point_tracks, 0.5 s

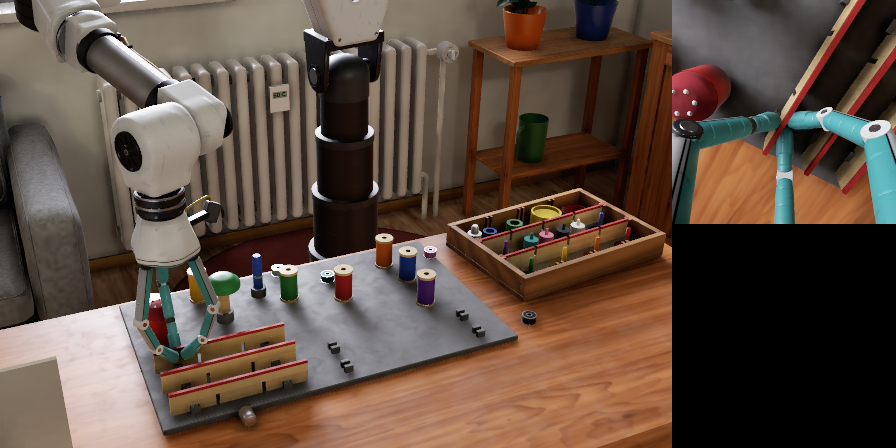R -207 164 1103, 1 89 46, 38 42 -82, 5, tips 0 -10 200, 9 5 199, -6 4 200. Base. Camera 1534, -1 -89 -46
0: (167.4, 269.6, 1.047)
1: (174.4, 343.6, 1.113)
2: (178.9, 354.3, 1.092)
3: (0.000, -0.010, 0.200)
4: (0.009, 0.005, 0.199)
5: (-0.006, 0.004, 0.200)
base: (0.000, 0.000, 0.000)

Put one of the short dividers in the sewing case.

0: (165.6, 260.2, 1.041)
1: (168.7, 325.8, 1.126)
2: (181.6, 355.9, 1.067)
3: (0.000, 0.024, 0.183)
4: (-0.031, -0.018, 0.176)
5: (0.033, -0.019, 0.175)
